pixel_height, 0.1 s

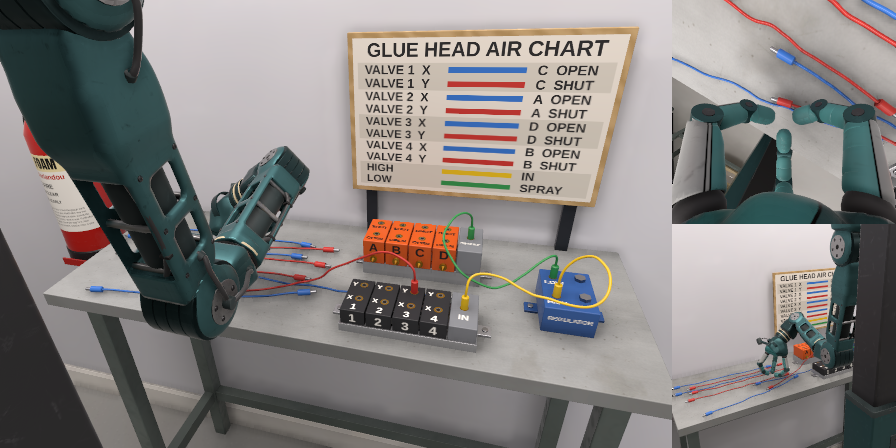R -219 479 707, -25 97 7, 92 26 -31, 23, tips 0 -20 136, 17 10 136, -17 10 136. Base. Camera 534, -3 48 87, 100 5 0

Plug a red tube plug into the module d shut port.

R234275040504477518501t500500500i500500500m500500500 B500500500
